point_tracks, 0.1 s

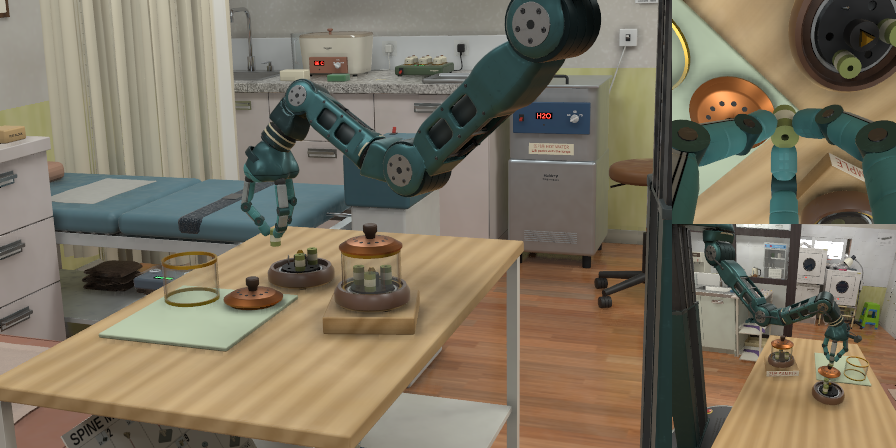R -112 8 1910, 3 97 23, 99 -1 -11, 14, tips 0 -15 152, 14 8 152, -14 8 152. Base. Camera 1385, -4 -97 -24
0: (270.3, 162.1, 1.883)
1: (264.2, 227.3, 1.912)
2: (282.8, 227.2, 1.908)
3: (0.000, -0.015, 0.152)
4: (0.014, 0.008, 0.152)
5: (-0.014, 0.008, 0.152)
base: (0.000, 0.000, 0.000)

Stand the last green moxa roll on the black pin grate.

0: (274.4, 161.6, 1.912)
1: (272.4, 225.4, 1.943)
2: (282.9, 225.7, 1.937)
3: (0.000, -0.008, 0.148)
4: (0.004, 0.002, 0.147)
5: (-0.005, 0.003, 0.147)
